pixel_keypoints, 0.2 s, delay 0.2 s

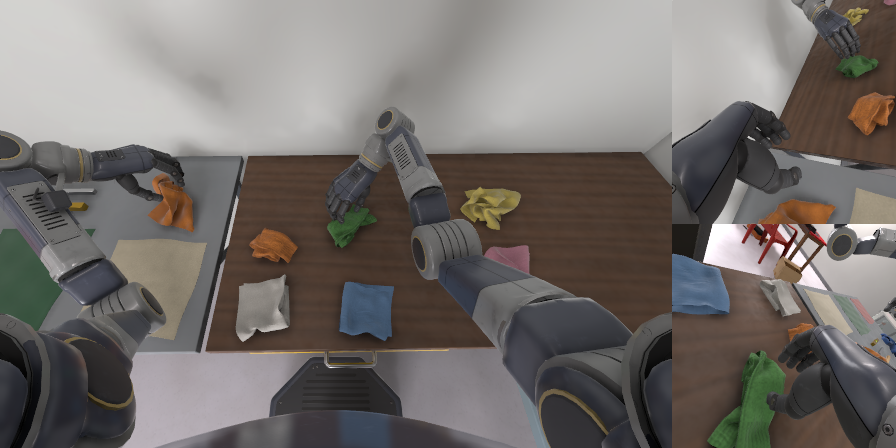R 34 -28 716, -10 60 79, -76 47 -45, 42, tips 15 18 124, 21 76 125, 4 75 126, -13 76 122, -28 78 110. L -371 -78 605, 19 39 90, -75 65 -12, 40, tips 15 -19 125, 21 -74 126, 4 -75 125, -12 -75 122, -28 -77 109. Base. Head 0 57. Camera 1471, 0 -54 -84

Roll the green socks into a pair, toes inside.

R519441531520481528502498523t500500500i500500500m500500500r500500500l500500500 L283395500322457501342434499t500500500i500500500m500500500r500499500l500499500
